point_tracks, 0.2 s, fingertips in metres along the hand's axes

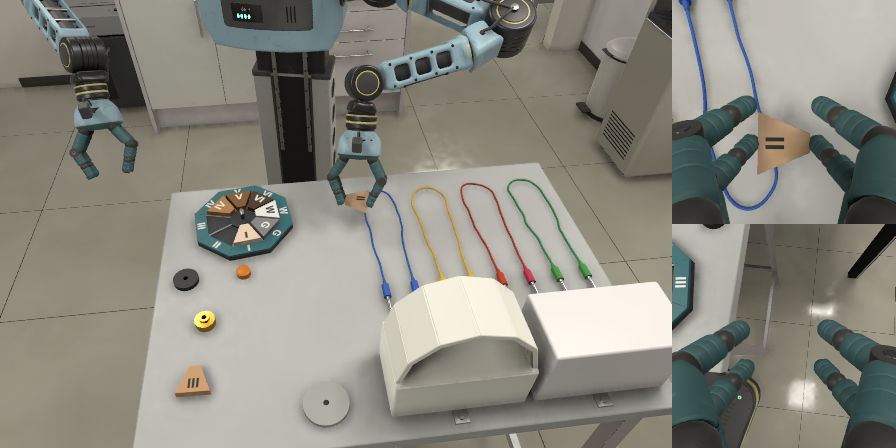R -452 -111 1064, 14 97 20, -97 18 -15, 52, tips 19 -34 131, 19 34 131, -19 34 131, -19 -34 131. L 40 -53 1061, -6 97 25, -99 -8 10, 42, tips 19 29 131, 19 -29 131, -19 -29 131, -19 29 131. Base. Camera 786, -1 -70 -71
0: (94.6, 106.7, 1.039)
1: (127.3, 164.8, 1.069)
2: (90.1, 170.5, 1.058)
3 thumb: (0.019, -0.034, 0.131)
4 index: (0.019, 0.034, 0.131)
5 middle: (-0.019, 0.034, 0.131)
6 ring: (-0.019, -0.034, 0.131)
10: (359.3, 135.7, 1.031)
11: (339.9, 195.1, 1.064)
12: (370.6, 197.6, 1.058)
13 thumb: (0.019, 0.029, 0.131)
14 index: (0.019, -0.029, 0.131)
15 middle: (-0.019, -0.029, 0.131)
16 ring: (-0.019, 0.029, 0.131)
base: (0.000, 0.000, 0.000)

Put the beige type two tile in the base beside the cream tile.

0: (94.6, 106.8, 1.039)
1: (127.4, 164.8, 1.069)
2: (90.0, 170.6, 1.058)
4 index: (0.019, 0.035, 0.131)
10: (350.1, 138.0, 1.025)
11: (324.9, 194.3, 1.066)
12: (354.2, 201.5, 1.050)
15 middle: (-0.019, -0.024, 0.130)
16 ring: (-0.019, 0.025, 0.131)
